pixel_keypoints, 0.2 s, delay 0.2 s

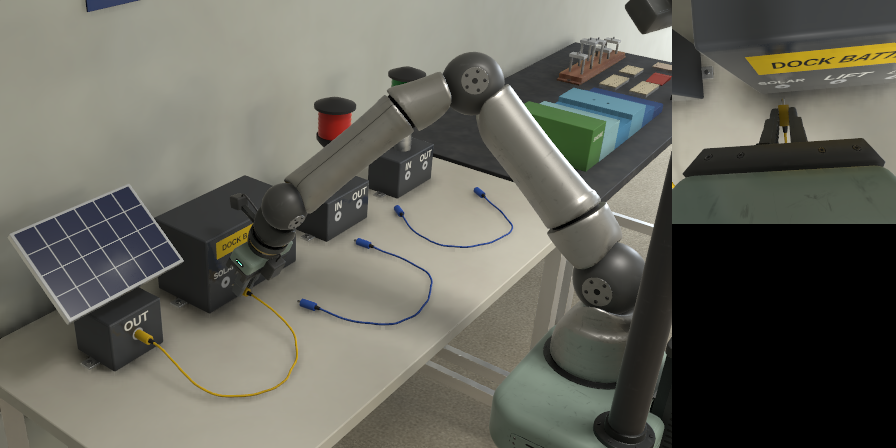R -169 113 1538, -38 64 67, 61 -37 70, 13. Camera 900, 3 -88 -48

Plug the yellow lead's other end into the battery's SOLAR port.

R424528506399591509406584503
